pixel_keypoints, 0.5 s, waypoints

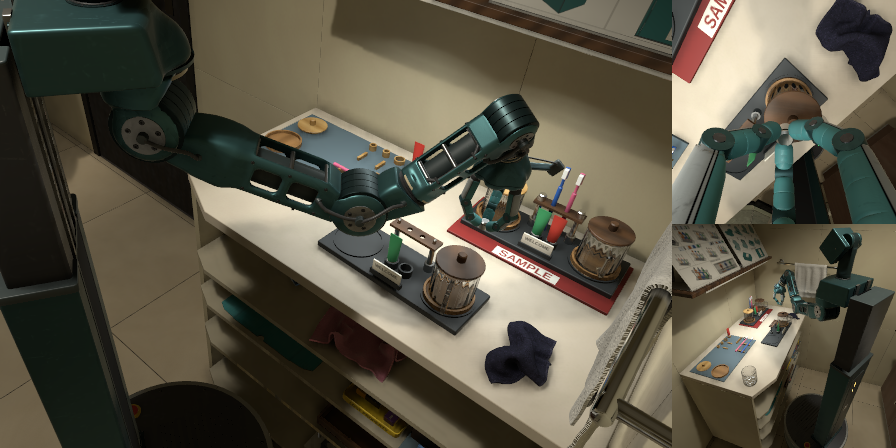R 272 -8 1012, -8 77 63, -50 52 -69, 11, tips 0 -12 151, 12 7 152, -13 7 151. Base. Camera 821, 8 -77 -63

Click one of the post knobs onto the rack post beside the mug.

R665409500651483504644501496t500522487i464485470m535484470 B500500656
